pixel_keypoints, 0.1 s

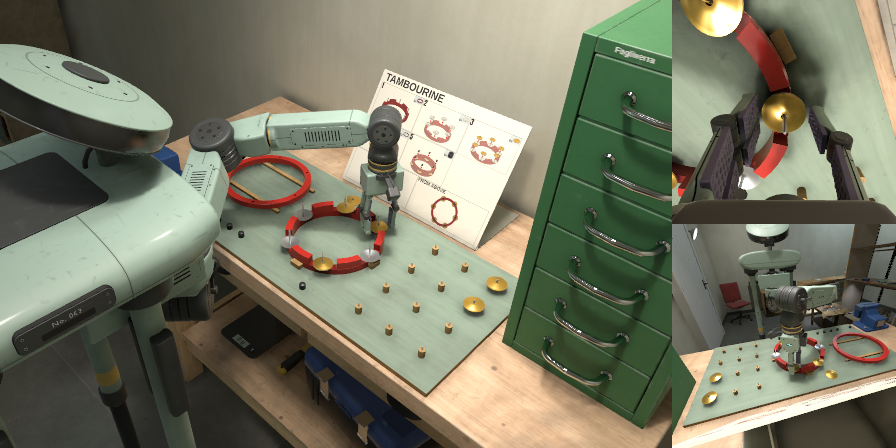R 98 -7 1438, -1 79 62, 96 -16 22, 49. Base. Camera 929, 1 -79 -62

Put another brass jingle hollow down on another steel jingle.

R544429500526498499557491500 B500500500
